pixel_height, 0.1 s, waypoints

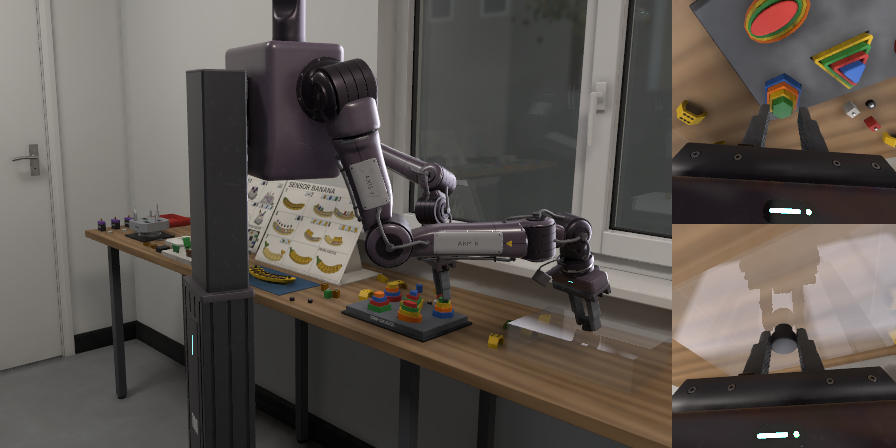R 526 455 1311, 31 94 15, -45 0 89, 29. L 267 473 1573, 17 98 4, -21 0 98, 33. Base. Camera 556, 0 19 98, 100 -1 0

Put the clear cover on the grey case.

R585300143500499500471 L434283095499499500500 B500500500
